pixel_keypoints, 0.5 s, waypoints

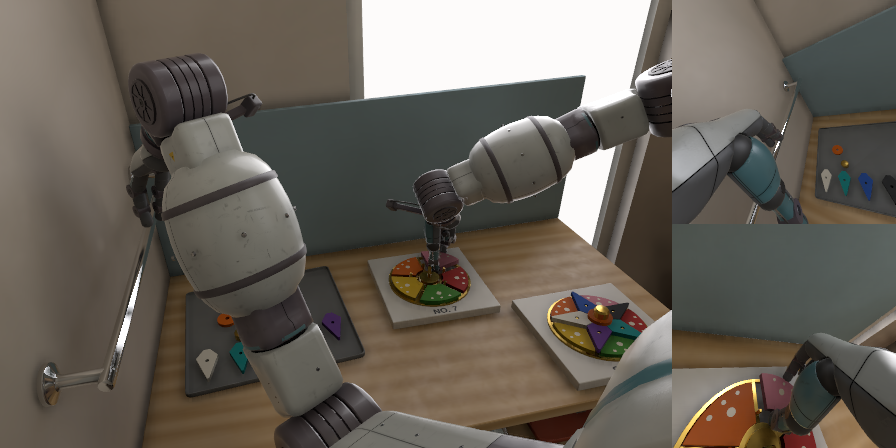R 251 76 1192, 7 86 51, 45 -48 75, 34, tips 22 19 154, 22 92 154, 9 56 80. L -236 4 743, 5 86 50, 74 30 -60, 119, tips 21 14 152, 30 -130 154, 6 -130 154. Base. Camera 723, -5 -86 -50

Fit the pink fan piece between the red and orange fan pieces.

R604481500599555498606535502t501499500i500501501m500500501 L326391500t500500500i500500500m500500500 B500500500
